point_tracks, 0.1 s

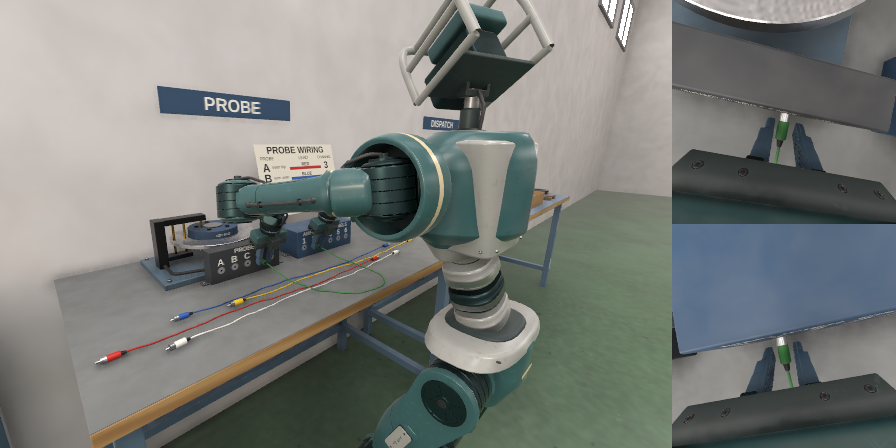R -71 79 1212, -29 81 50, 71 -17 68, 26. L -241 119 1054, -27 82 51, 72 -17 67, 26. Base. Camera 436, 1 -97 -26
0: (325.0, 217.9, 1.151)
1: (311.9, 244.8, 1.196)
2: (321.0, 242.3, 1.228)
10: (268.7, 229.5, 0.993)
11: (268.7, 256.8, 1.069)
12: (256.6, 260.3, 1.038)
base: (0.000, 0.000, 0.000)

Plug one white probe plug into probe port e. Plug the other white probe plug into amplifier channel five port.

0: (325.1, 217.8, 1.151)
1: (311.9, 244.8, 1.196)
2: (321.2, 242.2, 1.228)
10: (268.7, 229.4, 0.992)
11: (268.7, 256.8, 1.068)
12: (256.7, 260.2, 1.038)
